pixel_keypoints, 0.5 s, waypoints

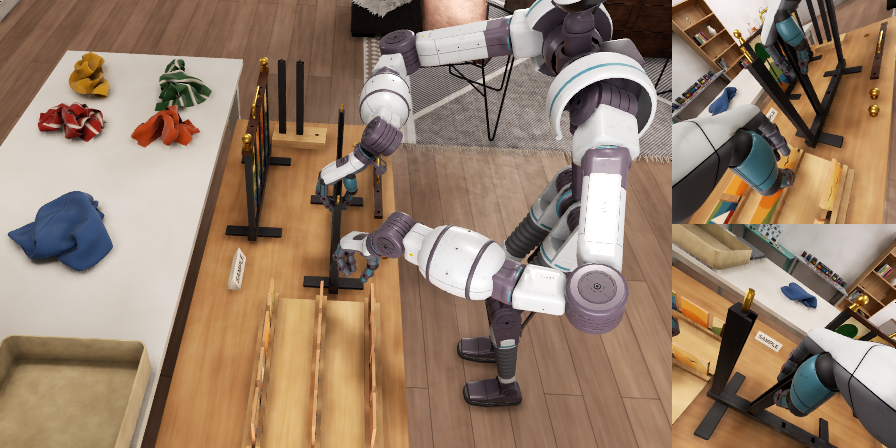R 3 -56 1846, -1 74 67, -100 -4 3, 12, tips 21 40 153, 29 73 154, 6 74 154. L 56 126 1705, -4 74 67, 74 47 -48, 23, tips 21 -36 153, 30 -80 155, 6 -80 154. Base. Camera 1453, 4 -74 -67

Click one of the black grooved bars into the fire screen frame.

R500418499504469499496468499t501514496i501491497m500496498 L523519500528577499513562501t500500500i500500500m500500500 B500500500
